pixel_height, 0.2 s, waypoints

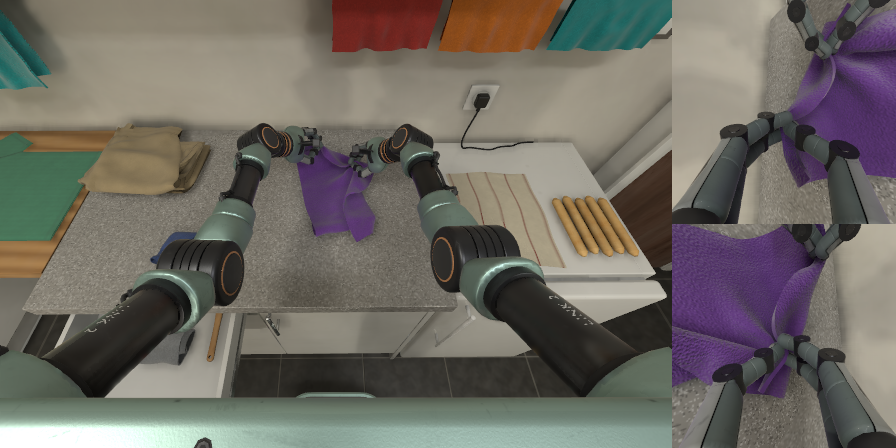R 56 623 630, -47 72 50, 0 -57 82, 0, tips 0 -8 146, 12 1 147, -12 4 147. L -55 582 655, 47 59 66, 0 74 -67, 0, tips 0 8 143, 12 1 143, -12 -6 146. Base. Head 0 56. Camera 829, 0 83 55, 100 0 0

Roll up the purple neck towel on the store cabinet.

R354159213507500500500t500518491i500487494m500485493 L315144249496500500500t500490496i500505497m500512495 B500500500
